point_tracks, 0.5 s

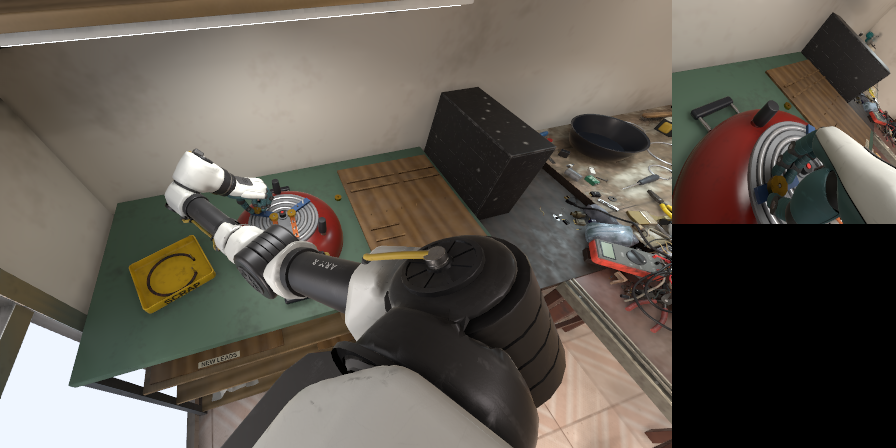R -230 -47 811, 0 63 78, 84 -42 34, 17, tips 16 30 124, 24 62 126, 6 62 125, -10 42 56, -22 42 51. Base. Head -51 51. Camera 732, 0 -63 -78
0: (245.8, 175.3, 0.718)
1: (250.1, 209.4, 0.805)
2: (261.9, 204.3, 0.818)
3: (0.016, 0.030, 0.124)
4: (0.024, 0.062, 0.126)
5: (0.006, 0.062, 0.125)
6: (-0.010, 0.042, 0.056)
7: (-0.022, 0.042, 0.051)
base: (0.000, 0.000, 0.000)
head: (-0.890, 0.888)

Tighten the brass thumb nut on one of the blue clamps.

0: (245.4, 173.7, 0.714)
1: (253.0, 211.6, 0.793)
2: (258.8, 199.9, 0.822)
3: (0.015, 0.026, 0.124)
4: (0.024, 0.067, 0.126)
5: (0.006, 0.067, 0.124)
6: (-0.010, 0.042, 0.057)
7: (-0.022, 0.041, 0.052)
